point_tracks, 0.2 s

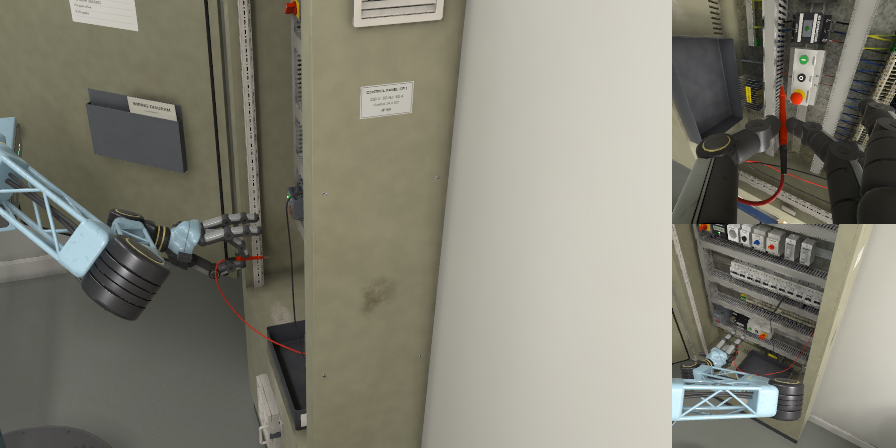R -231 79 1881, 91 23 35, 37 -84 -40, 3, tips 0 -16 175, 30 95 177, 0 11 178, -30 95 177. Camera 1465, 1 -84 -55
0: (189.4, 244.7, 1.839)
1: (236.6, 259.9, 1.886)
2: (239.8, 252.0, 1.876)
3: (0.000, -0.016, 0.175)
4: (0.030, 0.095, 0.177)
5: (0.000, 0.011, 0.178)
6: (-0.030, 0.095, 0.177)

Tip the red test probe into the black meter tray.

0: (197.4, 258.0, 1.856)
1: (240.0, 276.1, 1.917)
2: (243.8, 269.5, 1.911)
3: (0.000, -0.002, 0.170)
5: (0.000, -0.010, 0.167)
